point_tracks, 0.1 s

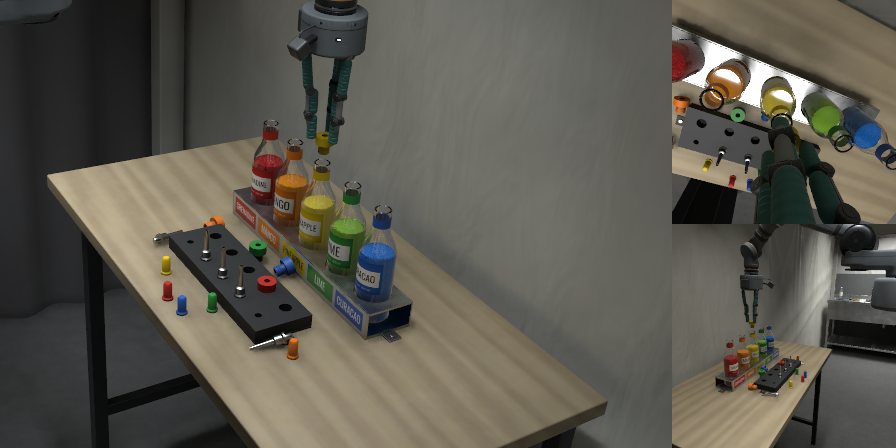R -17 -149 1544, -8 87 49, 99 0 16, 27. Camera 883, 9 -87 -49
0: (330.2, 57.8, 1.485)
1: (309.5, 129.1, 1.540)
2: (338.7, 129.6, 1.548)

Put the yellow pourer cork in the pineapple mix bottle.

0: (329.3, 65.8, 1.491)
1: (311.9, 136.6, 1.547)
2: (335.1, 137.0, 1.553)
